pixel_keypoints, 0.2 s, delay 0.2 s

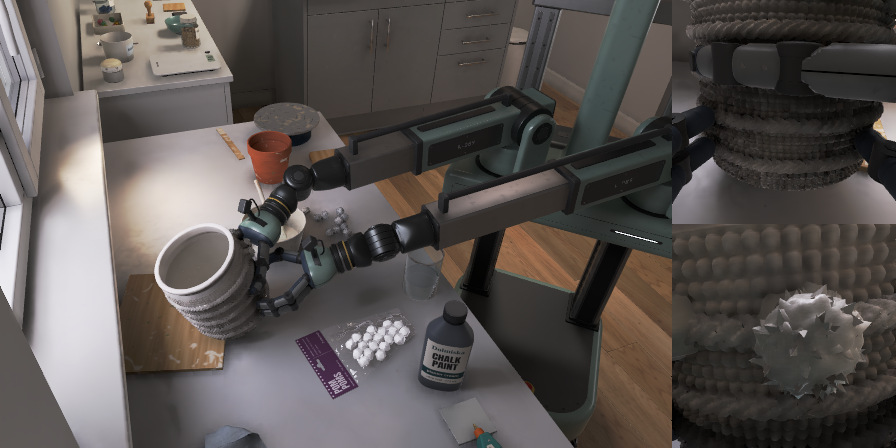R -208 97 1041, -53 74 -41, -79 -25 56, 126, tips 0 -79 143, 12 83 141, -12 83 141. L -142 118 1060, -94 33 -1, -24 -67 70, 92, tips 0 56 145, 12 -52 146, -12 -54 146. Camera 853, 3 -78 -62

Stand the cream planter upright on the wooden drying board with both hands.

R427508503418597503366563503t500522506i500478508m500480508 L483563504422566500429623510t500494500i500506500m500504500
